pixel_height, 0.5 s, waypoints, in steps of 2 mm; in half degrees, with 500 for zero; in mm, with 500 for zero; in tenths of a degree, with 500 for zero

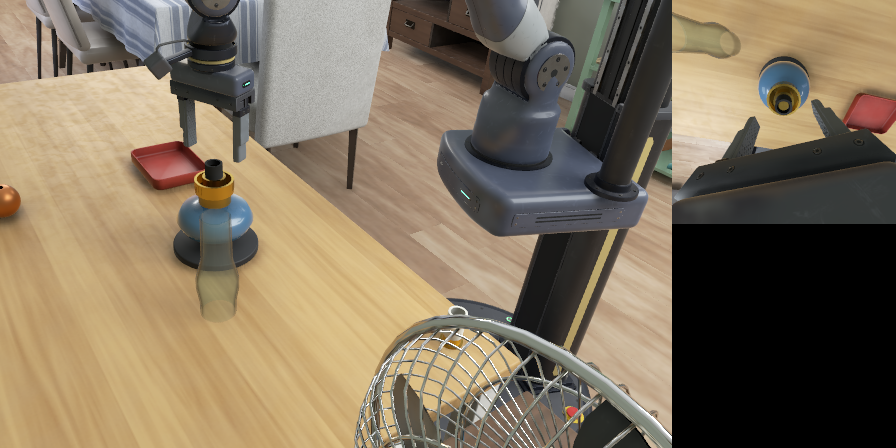R -147 404 808, 0 100 0, -90 0 44, 77. Base. Camera 1346, 4 55 84, 100 -8 0

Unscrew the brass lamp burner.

R214187435500500500500 B500500500
